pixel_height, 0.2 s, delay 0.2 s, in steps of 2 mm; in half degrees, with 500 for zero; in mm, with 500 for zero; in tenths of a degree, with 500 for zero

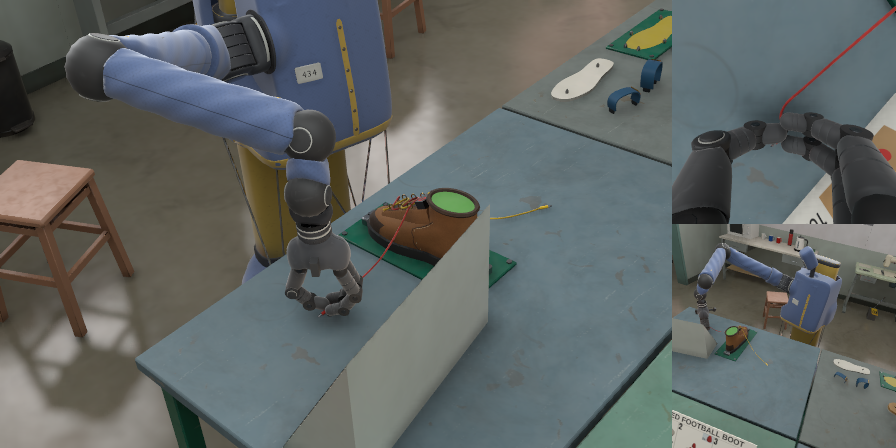R -112 1089 1223, 3 100 4, 99 -3 -12, 0, tips 0 -8 158, 15 5 159, -15 8 160. Base. Camera 1911, -5 59 80, 100 9 0

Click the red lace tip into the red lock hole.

R327301418500500500501t500501499i500499500m500498499
